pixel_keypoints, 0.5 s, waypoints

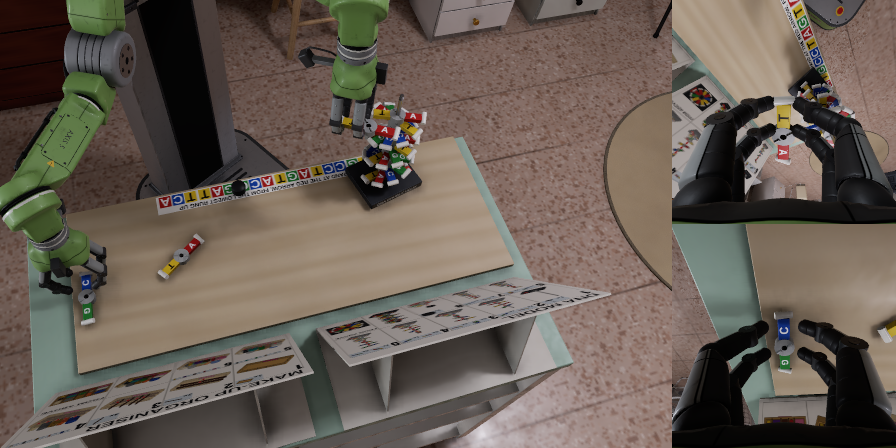R -473 100 1077, -5 53 85, 97 -18 17, 32, tips 19 -24 146, 18 24 147, -18 24 147, -18 -24 147. L 29 -177 999, -1 54 84, 27 -81 52, 18, tips 18 16 146, 18 -18 146, -18 -17 146, -18 17 146. Base. Camera 1063, 6 -49 -87

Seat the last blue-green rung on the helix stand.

R223531500230583500263573500t500500500i500501500m500500500r500500500 L554220496548295495553308504t500487495i500520492m500520492r500481493 B500500500
